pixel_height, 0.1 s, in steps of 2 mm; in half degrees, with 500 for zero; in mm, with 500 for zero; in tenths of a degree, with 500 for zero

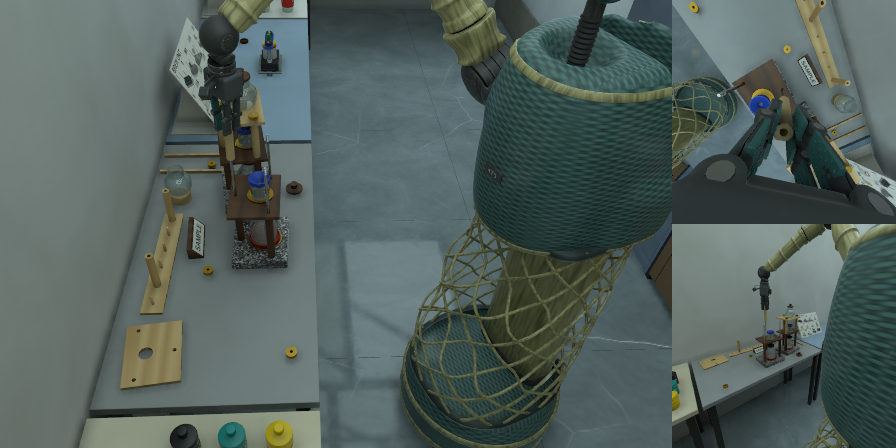R -250 796 1187, -3 100 3, -74 -4 67, 17. Base. Camera 1972, 2 69 72, 100 -2 0

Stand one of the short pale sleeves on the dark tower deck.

R227127580499500498491
